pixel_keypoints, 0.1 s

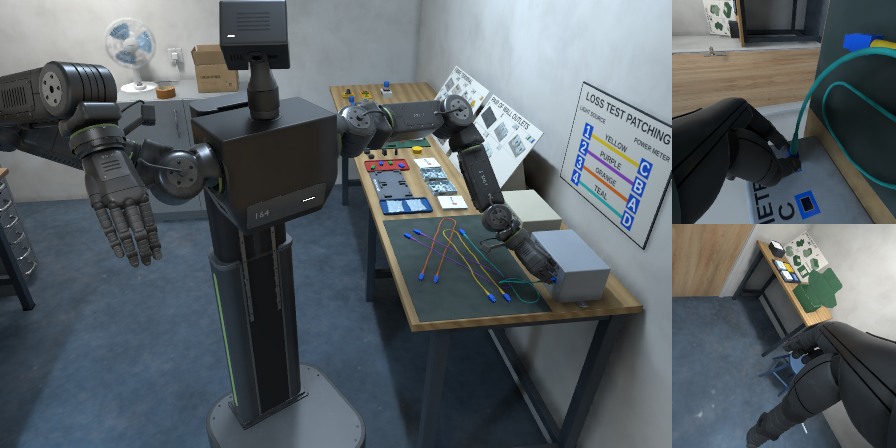R -259 17 661, 1 85 52, 57 42 -70, 81, tips 13 -10 103, 18 89 104, 3 90 105, -11 90 102, -24 88 86. L 543 139 1272, 73 55 41, -10 -50 86, 0, tips 14 -32 104, 13 -49 106, 6 -38 53, -9 -36 47, -19 -35 43. Base. Camera 836, -1 -86 -52

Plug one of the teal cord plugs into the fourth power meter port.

R285393500295494500317544500 L686543502711575502714582502t503470483i507532481m500500499r500499499l500500500 B500500500
